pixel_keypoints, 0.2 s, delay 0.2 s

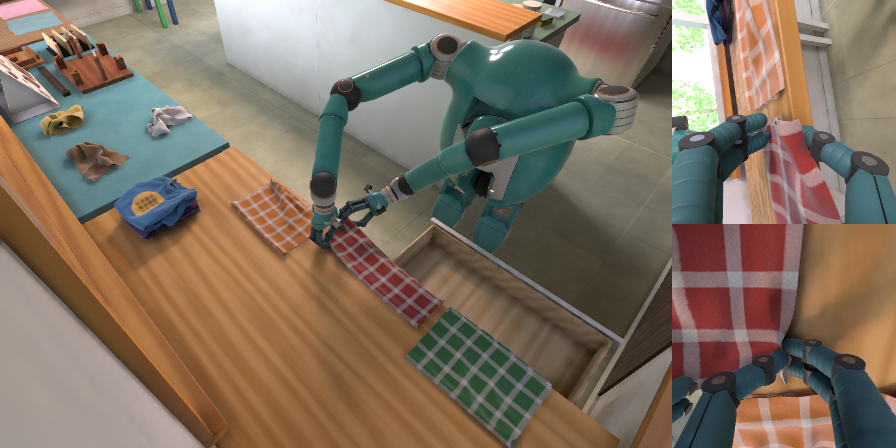R -32 53 1253, 1 67 74, -72 52 -47, 0, tips 0 -4 141, 12 6 144, -12 7 144. L 33 -7 1298, -85 51 13, 42 50 76, 29, tips 0 22 144, 12 -24 145, -12 -24 146. Base. Camera 1761, 0 -67 -74

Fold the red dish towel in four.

R488485503491521503486526503t500519489i500482491m500482492 L541466500513502503506488497t500501501i500501501m500501501 B500500500
